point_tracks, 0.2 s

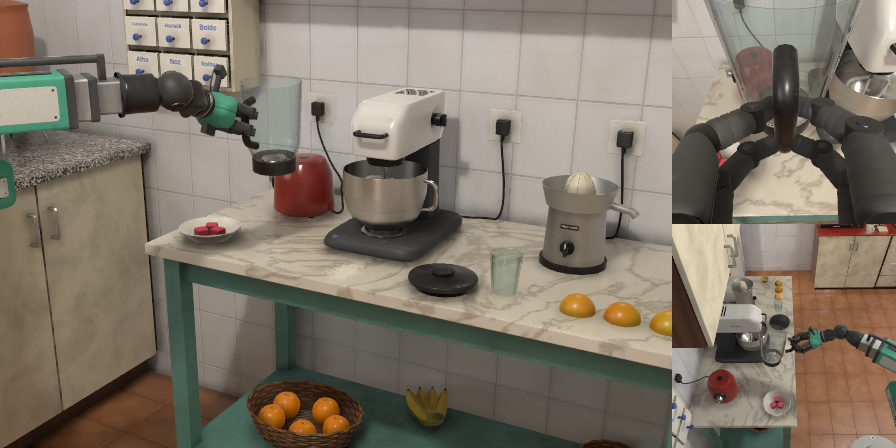R -198 -218 1727, 44 14 89, 88 15 -46, 1, tips 19 -8 145, 18 9 145, -18 12 145, -18 -11 144. Camera 658, 0 -95 -31
0: (211.3, 107.8, 1.620)
1: (239.4, 122.1, 1.731)
2: (247.4, 123.0, 1.722)
3: (0.019, -0.008, 0.145)
4: (0.018, 0.009, 0.145)
5: (-0.018, 0.012, 0.145)
6: (-0.018, -0.011, 0.144)

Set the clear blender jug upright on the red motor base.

0: (211.7, 106.3, 1.625)
1: (240.1, 119.3, 1.737)
2: (247.7, 120.1, 1.727)
3: (0.018, 0.021, 0.126)
4: (0.019, -0.032, 0.110)
5: (-0.018, -0.031, 0.114)
6: (-0.017, 0.031, 0.113)
